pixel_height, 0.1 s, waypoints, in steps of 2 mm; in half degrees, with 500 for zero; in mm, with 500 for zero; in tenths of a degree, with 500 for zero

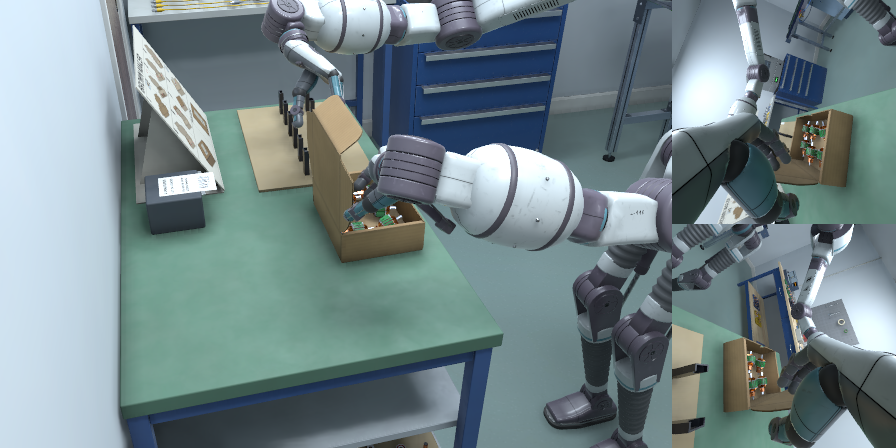R -52 606 1328, -19 76 -63, 85 -19 -49, 46, tips 21 25 153, 34 91 155, 9 92 155. L 39 608 1005, -54 76 37, -36 19 -91, 45, tips 21 -25 153, 34 -90 155, 9 -91 154. Base. Camera 1656, 0 55 84, 100 0 0

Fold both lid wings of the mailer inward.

R308124520496491500503t500498500i500502500m500501500 L355201520503508503504t500502500i500498500m500498500 B500500500
